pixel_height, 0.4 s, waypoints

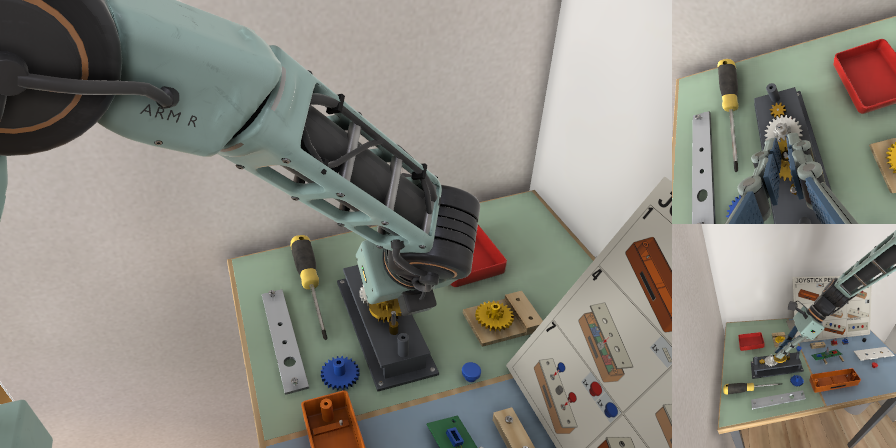R 22 565 540, -14 82 56, 97 0 25, 11. Base. Camera 652, -5 64 77, 100 7 0

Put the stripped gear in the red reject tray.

R383267123500500500489
